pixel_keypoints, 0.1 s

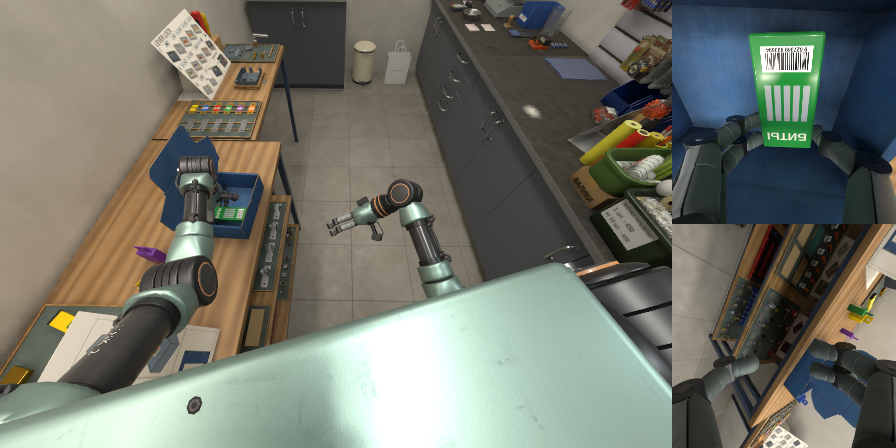R 5 16 696, -72 38 58, -59 12 -80, 50, tips 0 -34 131, 12 33 132, -12 33 132. L -412 -42 795, -21 43 88, -7 89 -45, 49, tips 0 37 145, 12 -30 146, -12 -29 146. Base. Camera 709, 0 -51 -86

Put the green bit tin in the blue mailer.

R531482500508504505493508494i500500500m500500500 L377459524384495525389475516t500479495i500515497m500515496 B500500500
